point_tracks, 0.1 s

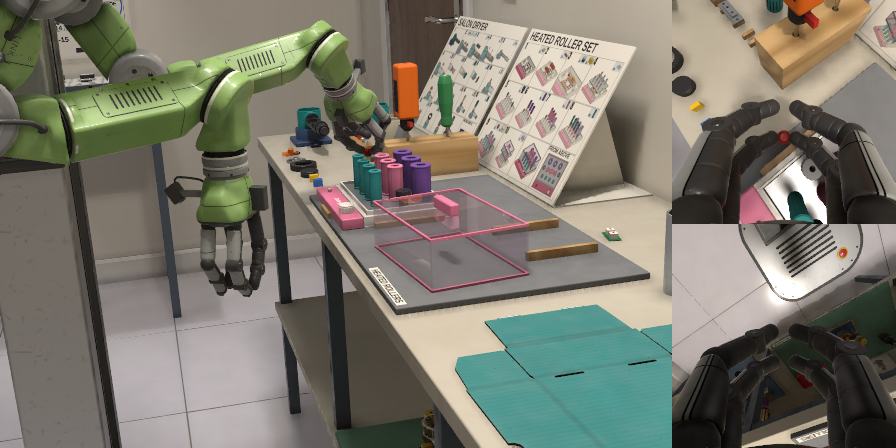R -133 78 1238, 6 96 29, 31 -29 91, 9, tips 18 -12 147, 18 12 146, -18 12 146, -18 -13 147. L 63 -158 1746, 35 55 76, 89 7 -46, 8, tips 18 12 147, 18 -12 147, -18 -13 147, -18 14 147. Base. Camera 1245, -6 -95 -29
0: (227.7, 195.2, 1.203)
1: (231.9, 285.0, 1.225)
2: (240.6, 277.5, 1.251)
3: (0.018, -0.012, 0.147)
4: (0.018, 0.012, 0.146)
5: (-0.018, 0.012, 0.146)
6: (-0.018, -0.013, 0.147)
10: (346.9, 98.8, 1.655)
11: (375.2, 140.1, 1.740)
12: (361.7, 139.7, 1.753)
13: (0.018, 0.012, 0.147)
14: (0.018, -0.012, 0.147)
15: (-0.018, -0.013, 0.147)
16: (-0.018, 0.014, 0.147)
base: (0.000, 0.000, 0.000)

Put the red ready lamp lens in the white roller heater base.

0: (227.7, 195.1, 1.203)
1: (231.9, 284.9, 1.225)
2: (240.5, 277.4, 1.251)
3: (0.018, -0.013, 0.147)
4: (0.018, 0.013, 0.147)
5: (-0.018, 0.012, 0.147)
10: (322.7, 100.9, 1.643)
11: (353.2, 142.5, 1.727)
12: (340.0, 141.8, 1.741)
15: (-0.018, -0.004, 0.144)
16: (-0.018, 0.005, 0.144)
